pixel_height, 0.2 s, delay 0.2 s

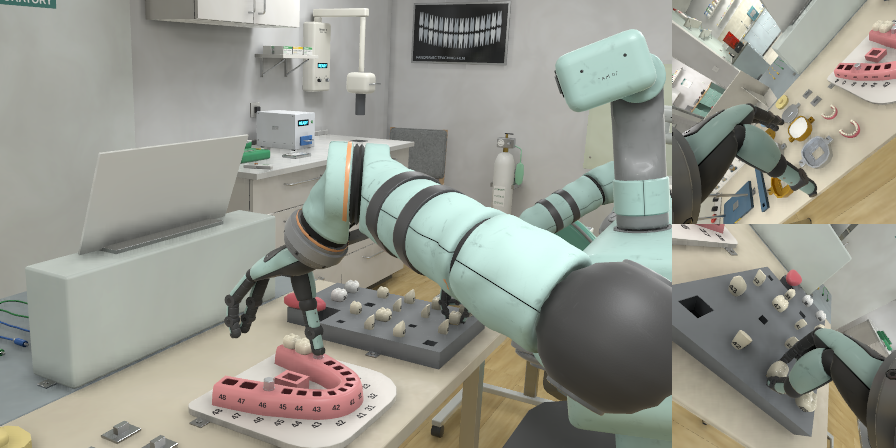R 255 506 1361, 0 100 0, -84 0 54, 9, tips 13 24 104, 13 54 105, 6 36 56. L -55 288 706, 0 100 0, 86 0 -52, 81, tips 13 10 103, 18 -89 104, 3 -90 105. Base. Camera 556, 1 23 97, 100 -2 0

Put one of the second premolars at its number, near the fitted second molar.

R451289110500489500491t501514496i502486495m500501497 L277335267500500500500 B500500500
